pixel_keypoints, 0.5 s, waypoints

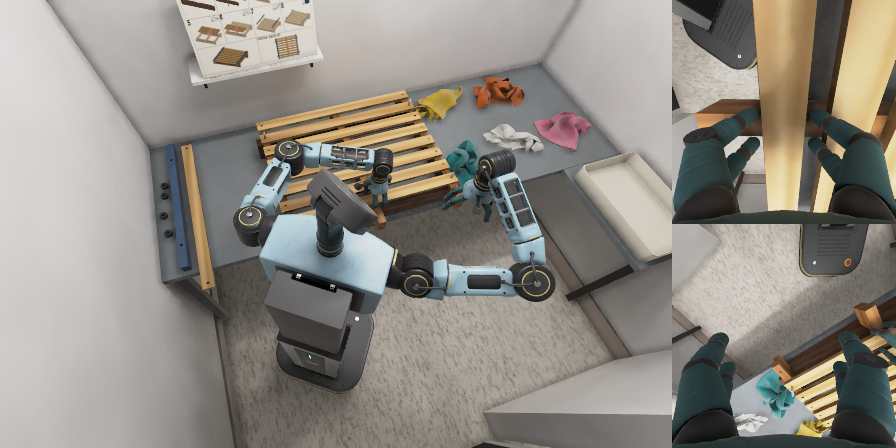R 409 -50 1090, -2 47 88, -95 -28 13, 112, tips 19 -66 131, 19 66 131, -19 66 131, -19 -66 131. L 146 -98 1333, -4 48 88, -31 -84 44, 53, tips 18 35 131, 19 -35 131, -19 -36 131, -19 36 131. Base. Camera 1245, 2 -47 -88

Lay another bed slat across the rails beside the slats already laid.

R643442500650483500608466500i500500500 L537420463529436469537463464t500500500i500499500m500500499r500500499 B500500500
